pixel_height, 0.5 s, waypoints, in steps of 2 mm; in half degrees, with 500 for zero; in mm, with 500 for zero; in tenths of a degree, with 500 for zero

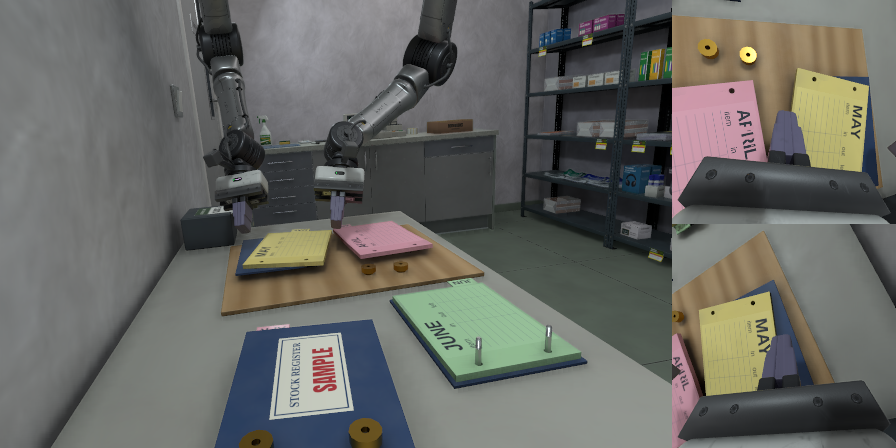R -196 189 781, 5 76 -65, -99 12 6, 0. L -13 189 768, -13 76 -63, -99 -12 7, 0. Base. Camera 1119, -2 25 97, 100 7 0

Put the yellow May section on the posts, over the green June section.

R246238451 L334234450500500500501
